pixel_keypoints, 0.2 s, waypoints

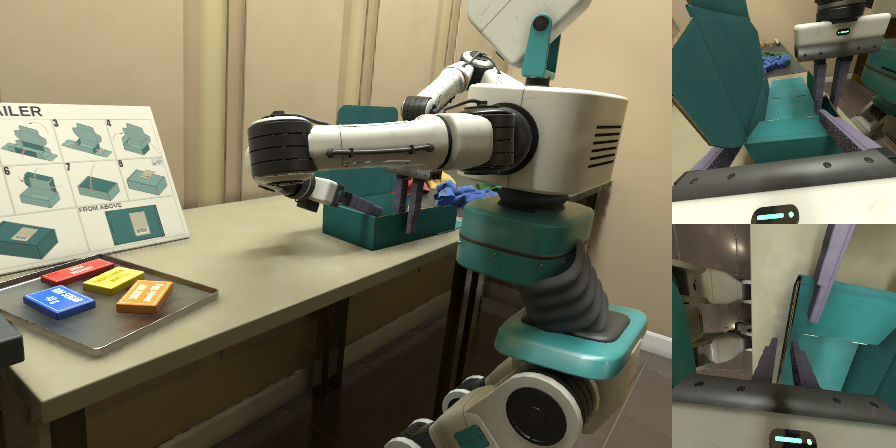R 158 5 1142, -8 96 26, -71 -24 67, 24. L 40 -41 1150, 63 23 74, 71 21 -67, 128. Base. Camera 334, 8 -96 -26

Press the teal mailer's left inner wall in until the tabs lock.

R577405505574486491559479491 L481459500540491501493471500 B500500500
